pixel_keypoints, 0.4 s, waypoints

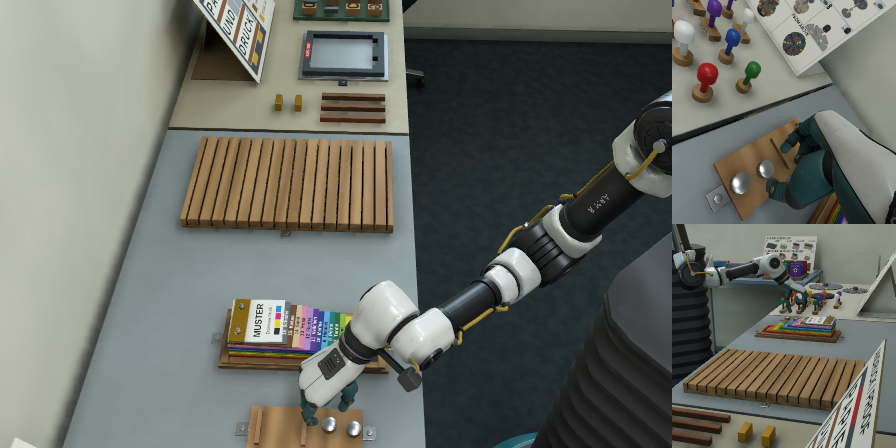R -12 305 1071, 0 68 73, -88 34 -32, 23, tips 15 21 124, 15 73 125, 6 44 74, -10 40 66, -22 39 60. Base. Camera 1853, 0 -68 -74

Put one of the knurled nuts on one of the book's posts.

R491730507500775508482795507t500500499i500500500m500500500r500500500l500500500 B500500500
